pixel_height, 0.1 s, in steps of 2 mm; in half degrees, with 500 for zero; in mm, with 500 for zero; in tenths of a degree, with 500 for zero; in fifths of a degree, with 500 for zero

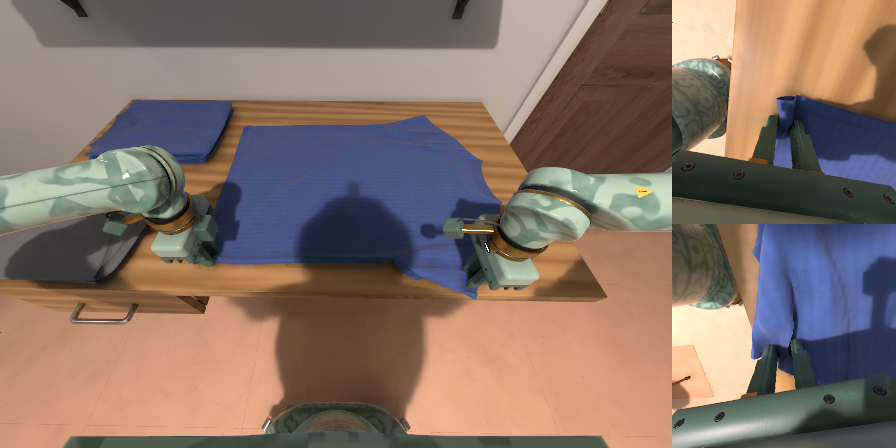R 256 429 188, 0 100 0, 0 0 100, 19. L -252 431 233, 0 100 0, 0 0 100, 18. Base. Head 0 54. Camera 1205, 0 81 58, 100 0 0

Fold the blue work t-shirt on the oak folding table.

R470273387501500500497 L210253386499500500496 B500500500 E500499
